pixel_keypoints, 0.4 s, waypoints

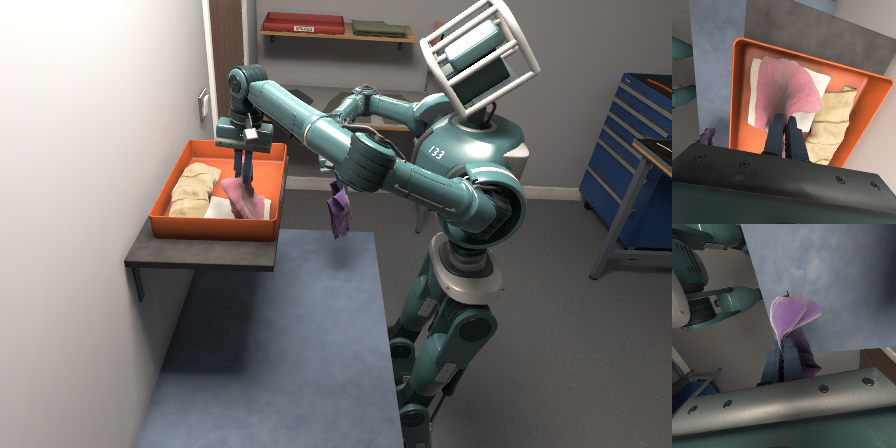R 24 -101 1450, 15 82 55, -99 13 8, 3. L -204 -104 1059, -17 82 54, -99 -12 -11, 6. Base. Camera 1028, 6 -83 -56

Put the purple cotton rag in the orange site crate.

R501394500510447500504449500 L396366511391440512400442511
